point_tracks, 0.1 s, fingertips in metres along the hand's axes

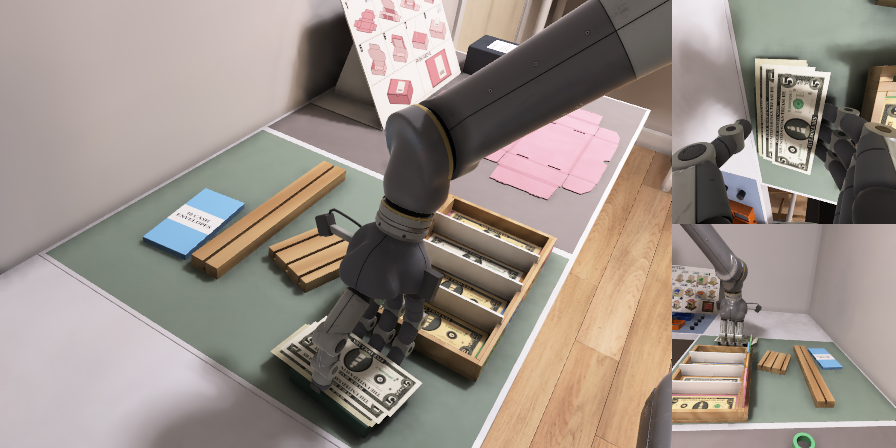R 20 160 720, -29 88 38, 58 -15 80, 88, tips 0 -57 176, 30 54 178, 0 54 178, -30 54 178. Camera 602, 10 -79 -60
0: (382.9, 271.0, 0.675)
1: (325.1, 370.8, 0.677)
2: (375.0, 341.5, 0.763)
3 thumb: (0.000, -0.057, 0.176)
4 index: (0.030, 0.054, 0.178)
5 middle: (0.000, 0.054, 0.178)
6 ring: (-0.030, 0.054, 0.178)

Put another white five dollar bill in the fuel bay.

0: (382.7, 264.4, 0.666)
1: (323.7, 365.6, 0.667)
2: (374.7, 336.4, 0.754)
